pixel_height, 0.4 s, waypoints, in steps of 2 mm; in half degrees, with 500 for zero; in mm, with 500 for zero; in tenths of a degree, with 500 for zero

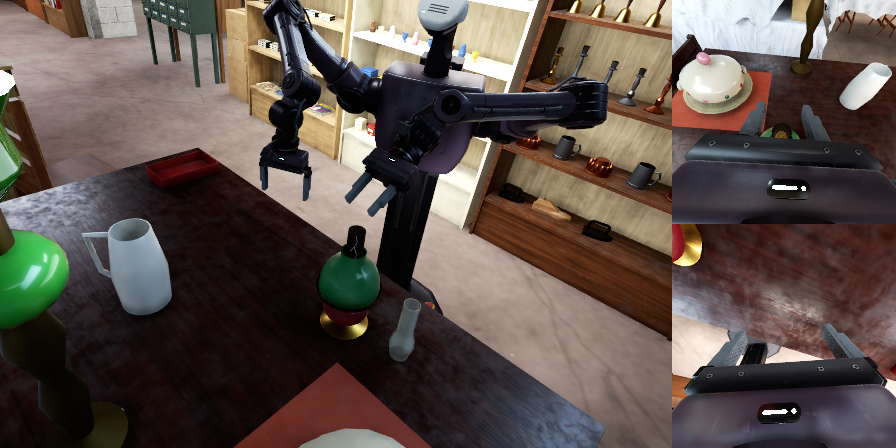R -88 587 952, 0 100 0, -94 0 33, 110. L 92 450 703, -61 50 -62, -71 0 70, 51. Base. Camera 1596, 5 58 81, 100 -9 0

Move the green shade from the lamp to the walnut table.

R284189505500500500500 L360205569500500500529 B500501500
